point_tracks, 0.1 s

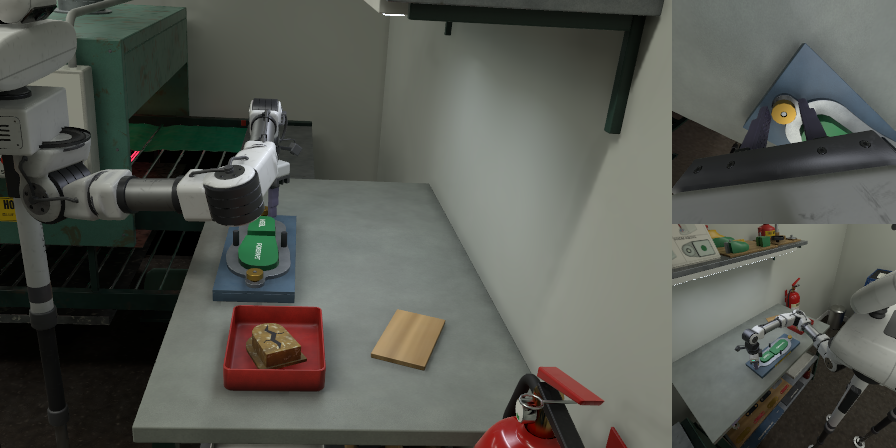R -165 -33 1539, -6 93 37, 80 26 -54, 40. Base. Camera 607, 5 -92 -38
0: (264.0, 158.6, 1.494)
1: (253.6, 205.5, 1.555)
2: (272.9, 212.1, 1.523)
base: (0.000, 0.000, 0.000)

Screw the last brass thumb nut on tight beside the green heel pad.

0: (263.8, 158.5, 1.494)
1: (257.5, 206.8, 1.548)
2: (268.7, 210.6, 1.529)
